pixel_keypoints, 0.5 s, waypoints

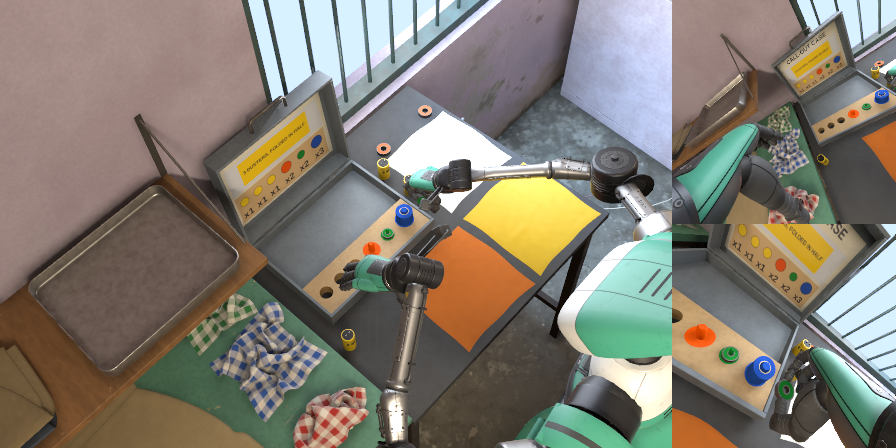R 219 -51 2000, 10 55 83, -71 -55 45, 14, tips 17 26 107, 17 66 108, 6 45 63, -10 43 56, -22 42 50. L 86 128 1536, 10 55 83, 80 45 -39, 96, tips 15 12 123, 21 -106 124, 4 -106 125, -13 -107 122, -28 -104 102. Base. Camera 1751, -10 -55 -83

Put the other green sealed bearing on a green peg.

R548454492553499494548492490t500503498i501494498m500499500r500500500l501499501 L539549500
